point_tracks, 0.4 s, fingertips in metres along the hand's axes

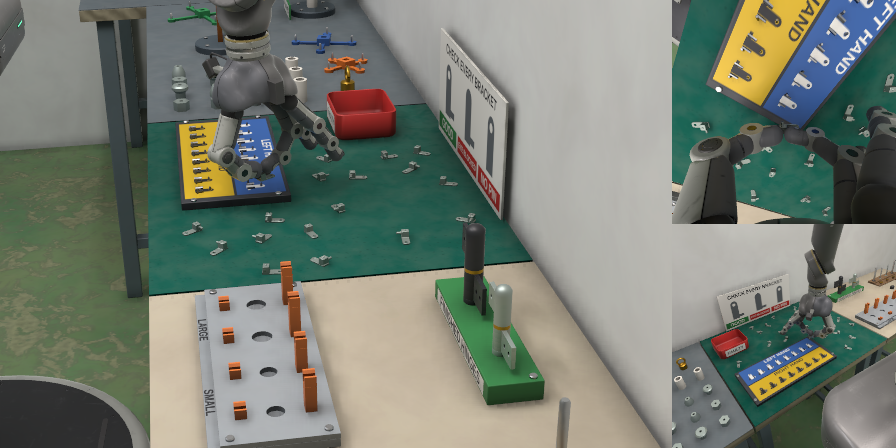R -105 -73 1585, 7 88 46, 77 -34 54, 1, tips 0 -14 158, 30 111 167, 0 11 160, -30 111 167. Camera 1446, -2 -90 -43
0: (252.0, 91.6, 1.530)
1: (254.8, 173.6, 1.580)
2: (266.8, 168.9, 1.591)
3 thumb: (0.000, -0.014, 0.158)
4 index: (0.030, 0.111, 0.167)
5 middle: (0.000, 0.011, 0.160)
6 ring: (-0.030, 0.111, 0.167)

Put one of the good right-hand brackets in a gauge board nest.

0: (190.1, 90.2, 1.549)
1: (194.0, 170.6, 1.600)
2: (207.9, 168.7, 1.603)
3 thumb: (0.000, -0.011, 0.156)
4 index: (0.030, 0.110, 0.168)
5 middle: (0.000, 0.007, 0.159)
6 ring: (-0.030, 0.110, 0.168)
